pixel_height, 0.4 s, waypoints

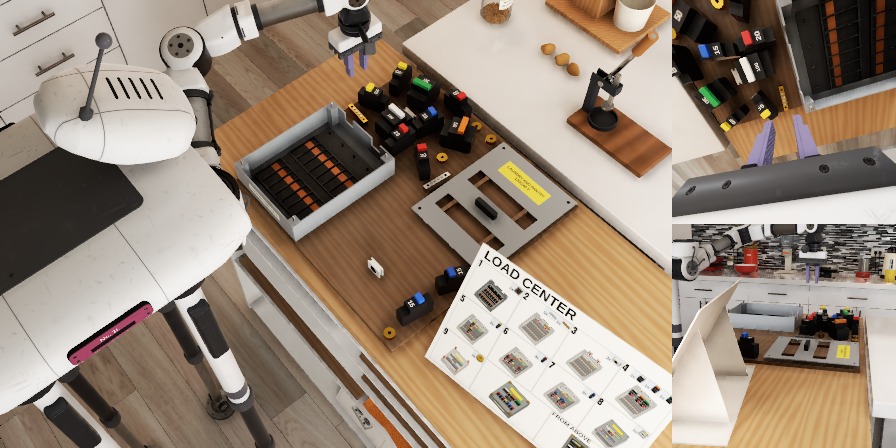R -31 1277 1240, 0 100 0, -83 0 -55, 26. Base. Camera 1476, -5 84 54, 100 6 0

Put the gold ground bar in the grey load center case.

R358096097500500500500 B500500500
